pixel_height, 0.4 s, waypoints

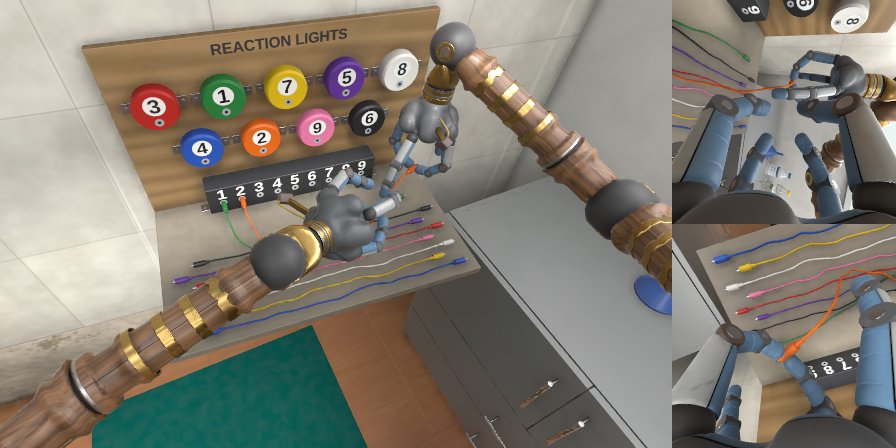R 205 634 702, -8 99 -9, -75 0 66, 7, tips 0 -13 162, 116 0 177, 0 13 162, -119 0 176. L 98 583 545, 58 34 74, -41 -67 62, 55, tips 0 38 179, 37 0 179, 0 -37 179, -37 0 178. Base. Camera 821, 3 77 64, 100 -4 0

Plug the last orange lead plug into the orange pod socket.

R405188162494494505493t500506496i500500500m500490493r503500501 L373203237500500500501i500500500m500499499r499500500 B500500500
